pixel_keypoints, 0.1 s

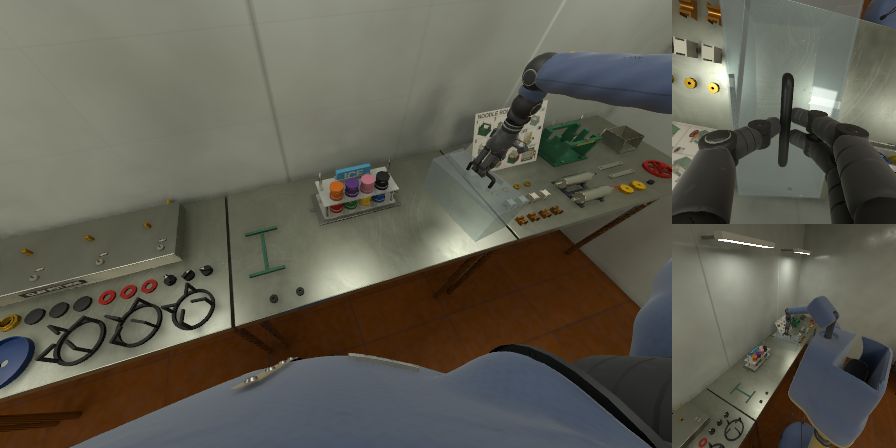R 590 -217 955, 0 59 81, -90 35 -25, 7, tips 0 -14 176, 15 16 178, -15 16 178. Base. Head -2 54. Camera 884, -1 -58 -81

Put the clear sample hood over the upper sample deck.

R667366468651407470648408473t500527484i500474488m500475488 B500500500 E500500
